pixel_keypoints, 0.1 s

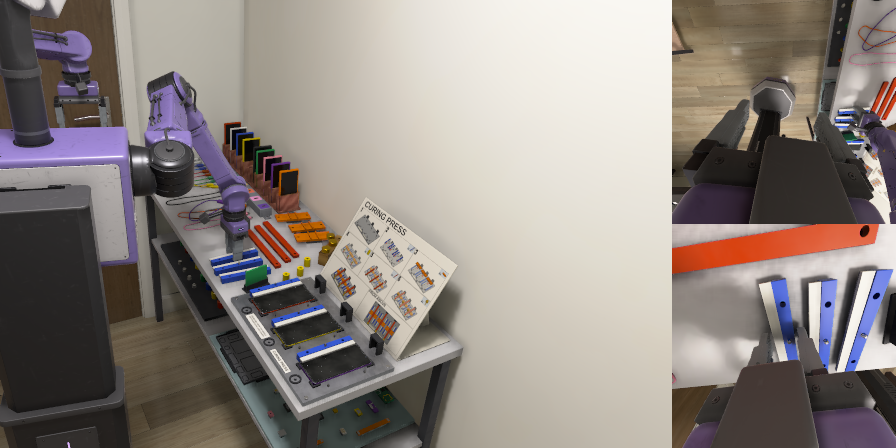R -312 88 1684, -9 87 48, 56 44 -70, 37. L -690 -264 1503, -9 87 48, 94 -8 32, 94. Base. Camera 923, 9 -87 -48

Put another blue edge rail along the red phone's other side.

R398492500394536501402549501 L243290500271354500226356500 B500500500
